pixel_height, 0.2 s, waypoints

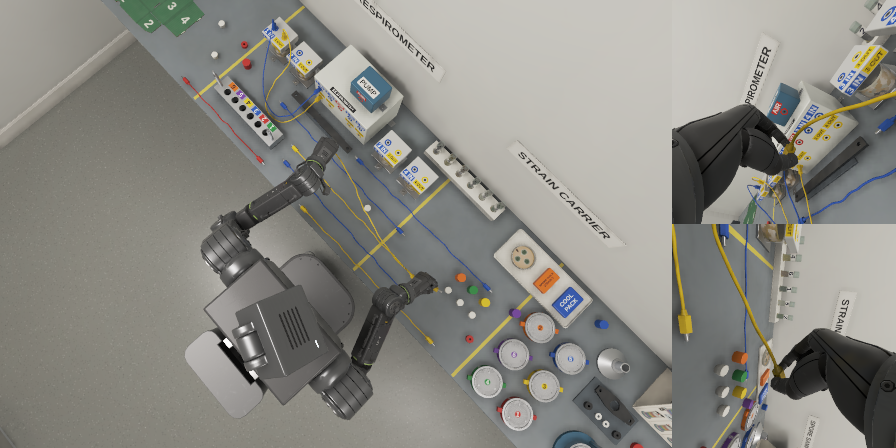R 311 1267 -31, 72 62 -30, 42 -5 91, 4, tips 12 28 104, 13 52 106, 6 37 55, -9 35 50, -18 35 45. L -23 1220 426, -4 86 50, -66 36 -66, 4, tips 13 -27 105, 13 -51 105, 6 -37 56, -8 -35 50, -18 -34 45. Base. Camera 1428, 0 99 14, 100 0 0

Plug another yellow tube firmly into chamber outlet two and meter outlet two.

R431287160499501500496t500503499i500496499m500500500r500500500l500499499 L329146209499500500496t501494498i501505498m500499498l501500499 B500518500
